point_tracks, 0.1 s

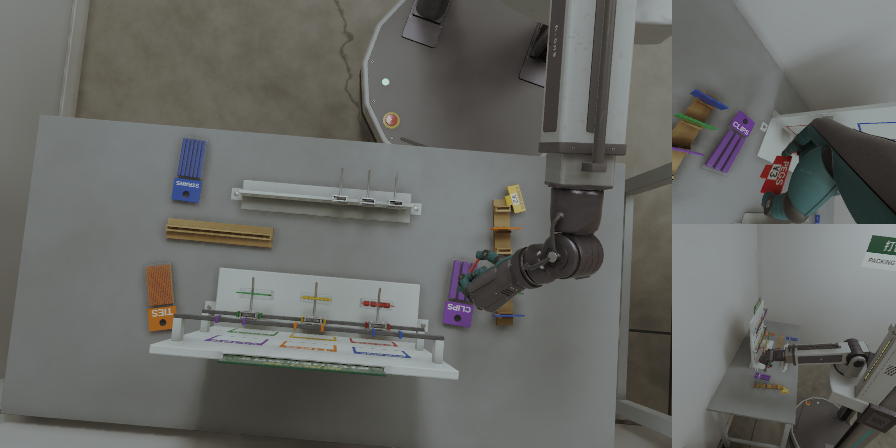R 240 89 1173, -33 -29 90, -47 87 11, 28, tips 15 12 122, 15 78 123, 7 32 70, -8 28 65, -17 31 57. Base. Camera 2066, 0 -10 -99
0: (509.3, 300.6, 1.066)
1: (477.4, 261.8, 1.170)
2: (464.0, 285.2, 1.176)
3: (0.015, 0.012, 0.122)
4: (0.015, 0.078, 0.123)
5: (0.007, 0.032, 0.070)
6: (-0.008, 0.028, 0.065)
7: (-0.017, 0.031, 0.057)
base: (0.000, 0.000, 0.000)

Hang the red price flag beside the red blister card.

0: (505.6, 301.1, 1.055)
1: (467.9, 268.4, 1.160)
2: (461.3, 285.7, 1.164)
3: (0.015, 0.024, 0.121)
4: (0.016, 0.064, 0.122)
5: (0.007, 0.032, 0.071)
6: (-0.008, 0.028, 0.064)
